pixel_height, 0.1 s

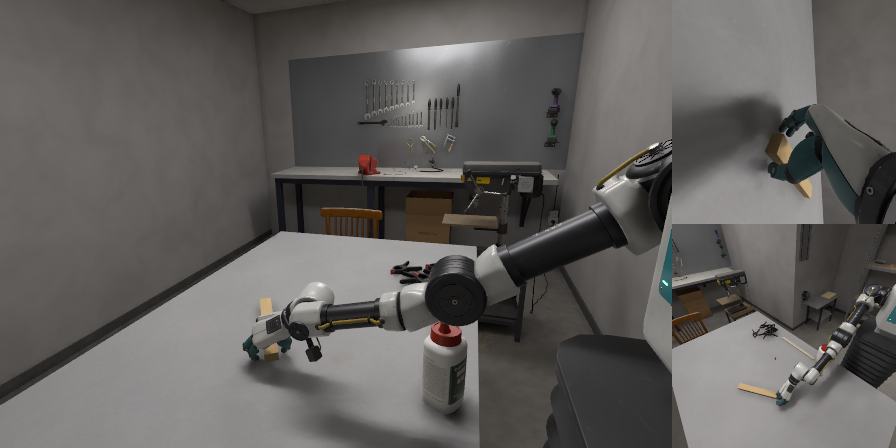R -183 554 798, -13 82 56, -97 0 -23, 52, tips 15 13 124, 23 81 126, 6 81 125, -10 40 66, -21 39 59. Camera 573, -1 28 96, 100 3 0

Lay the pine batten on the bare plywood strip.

R269351018500500500494t500506500i500494500m500495501r500500500l500500499
